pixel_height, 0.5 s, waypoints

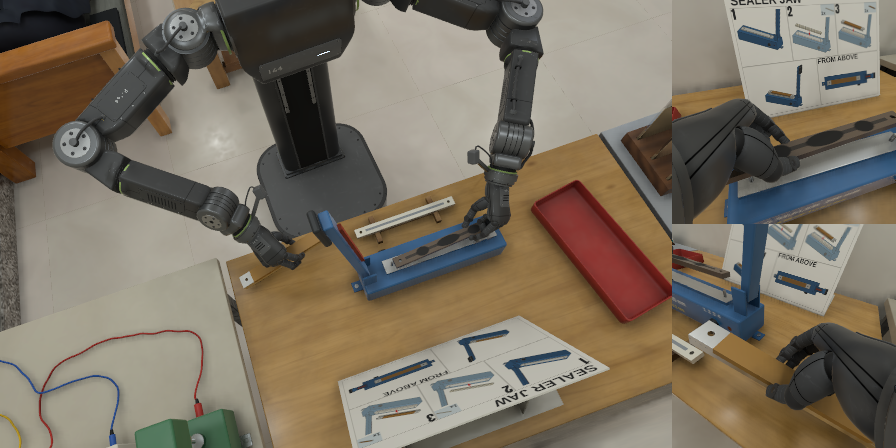R -173 989 377, 47 85 24, 45 1 -89, 23, tips 13 22 104, 19 57 105, 4 57 105, -9 36 47, -17 32 45. L 206 950 396, -57 79 -23, -38 0 93, 7, tips 13 -27 104, 12 -55 105, 5 -37 55, -8 -34 50, -18 -33 45. Base. Camera 1068, -8 91 40, 100 8 0

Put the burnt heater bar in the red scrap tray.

R295249079500500500485t505537482i498479492m500482492r500499499l501500500 L505222119499454501493t503475489i505526489m500499497r500499498l500499499 B500500500
